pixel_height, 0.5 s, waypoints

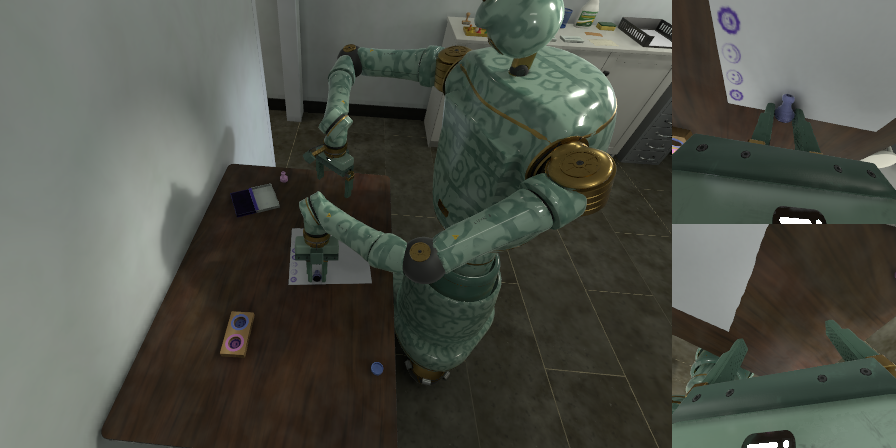R 13 709 824, 0 100 0, -70 0 71, 110. L -30 799 539, 0 96 -27, 100 1 3, 26. Base. Camera 816, 2 73 68, 100 -3 0

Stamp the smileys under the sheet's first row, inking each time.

R331174136457500503430 L317256066516501499490 B500500500
